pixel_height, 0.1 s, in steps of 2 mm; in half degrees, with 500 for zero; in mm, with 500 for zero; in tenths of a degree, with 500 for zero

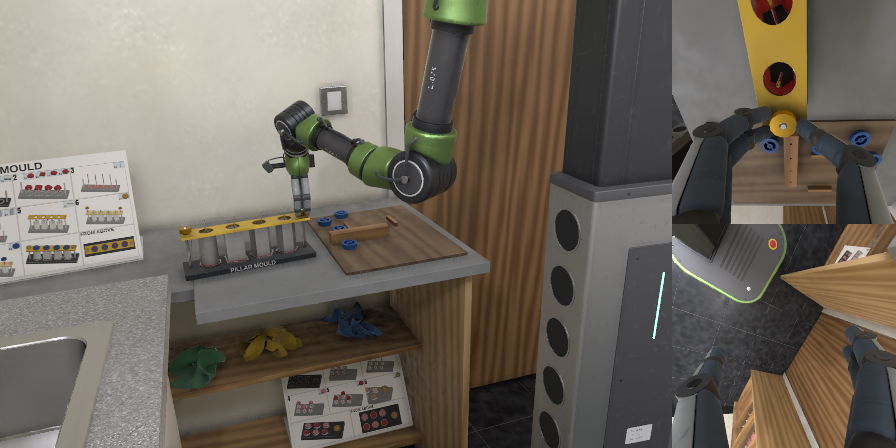R 559 480 1107, -20 95 23, -74 -30 61, 126, tips 0 -75 146, 12 74 147, -12 74 147. L -111 402 1284, 1 100 -1, -16 1 99, 26, tips 0 22 144, 12 -22 146, -12 -20 146. Base. Camera 1384, -2 33 94, 100 6 0

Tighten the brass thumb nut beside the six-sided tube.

R600248452t500500500i500500500m500500500 L300207491501455501499t500500500i500500500m500501500 B500500500
